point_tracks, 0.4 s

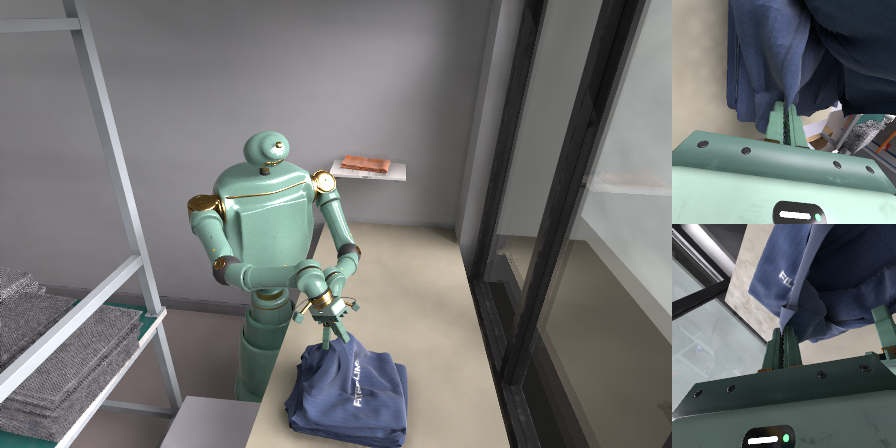R 22 323 1128, 46 87 20, -63 16 76, 3. L -33 392 1290, -10 99 -8, -15 -9 -98, 5. Base. Camera 1877, 1 -88 -47
0: (323.1, 301.9, 1.105)
1: (345.5, 337.2, 1.119)
2: (340.2, 336.8, 1.137)
10: (328.6, 306.9, 1.299)
11: (324.1, 345.0, 1.278)
12: (325.5, 343.4, 1.302)
base: (0.000, 0.000, 0.000)

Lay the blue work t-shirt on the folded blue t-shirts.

0: (323.0, 301.8, 1.105)
1: (345.1, 337.1, 1.120)
2: (340.5, 336.8, 1.136)
10: (330.7, 300.6, 1.320)
11: (325.6, 338.2, 1.285)
12: (327.0, 337.6, 1.311)
